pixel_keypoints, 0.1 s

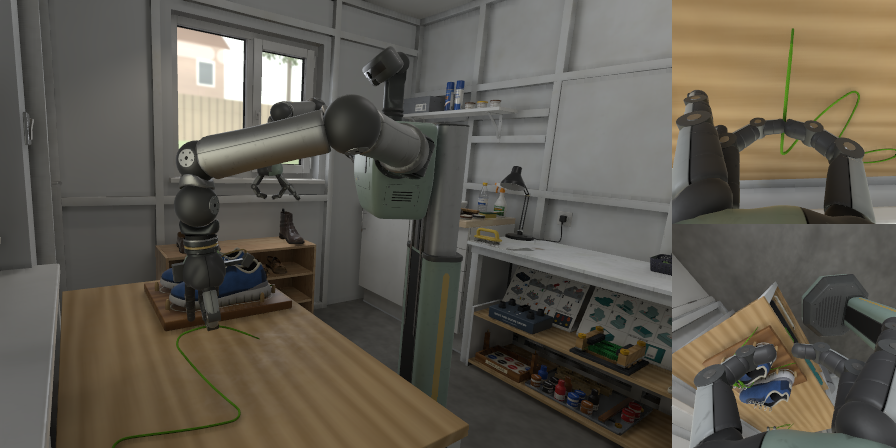R -242 -90 1448, -5 99 16, 99 3 14, 16, tips 0 -18 129, 23 102 129, 0 16 131, -23 103 129. L -240 195 760, 4 98 20, 48 16 -87, 0, tips 0 9 130, 23 -88 141, 0 -5 132, -23 -78 145. Base. Camera 1216, 5 -98 -17

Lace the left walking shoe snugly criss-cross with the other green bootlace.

R434412500430461500437462499t500500500i500500500m500500500r500500499 L369551531376641533373635531t500492495i500499499m500515489r500500500 B500500500
